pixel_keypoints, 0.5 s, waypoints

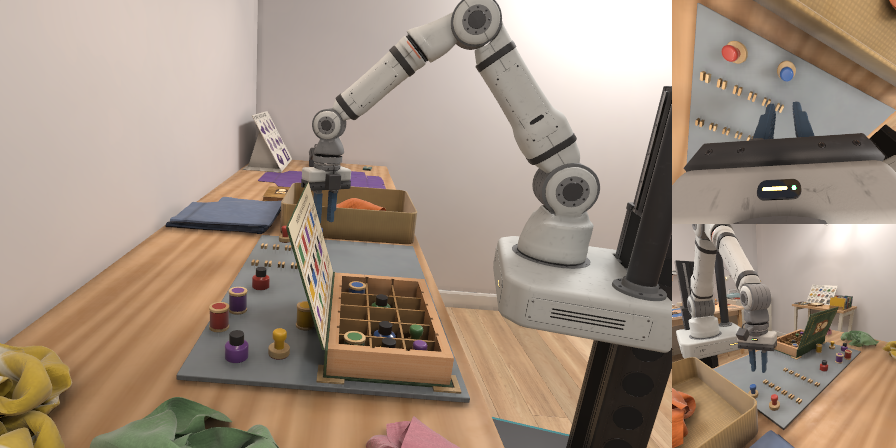R -29 -17 1134, -6 96 28, 88 -8 47, 24. Camera 402, 7 -96 -29

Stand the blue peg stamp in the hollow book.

R485416536474486536490485535
